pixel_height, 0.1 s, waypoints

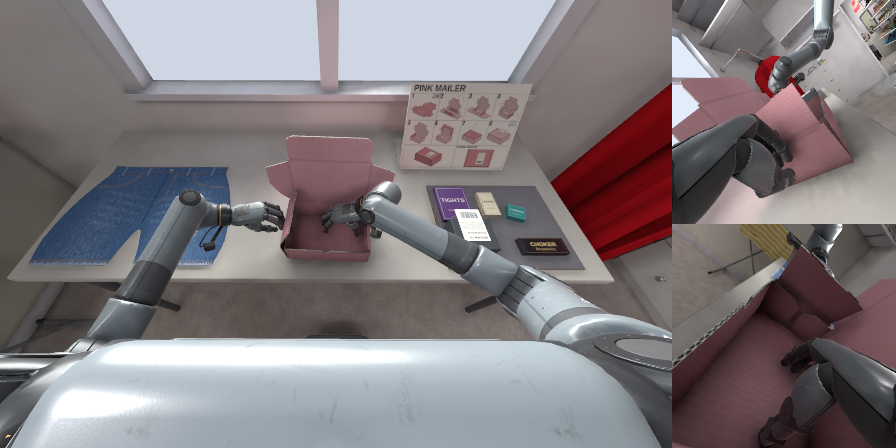R 19 651 378, -1 100 5, -98 -2 21, 88, tips 17 -6 123, 28 98 125, 6 99 124, -17 99 121. L -185 603 362, 50 86 12, -83 52 -20, 8, tips 17 -35 123, 25 -59 124, 6 -60 124, -14 -60 121. Base. Camera 668, 0 85 53, 100 0 0

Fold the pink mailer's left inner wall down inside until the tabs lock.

R341232002500499499485t500507501i500500500m500500501r500500500 L277222083502504488492t502486495i499508497m500504499r500499500 B500500499
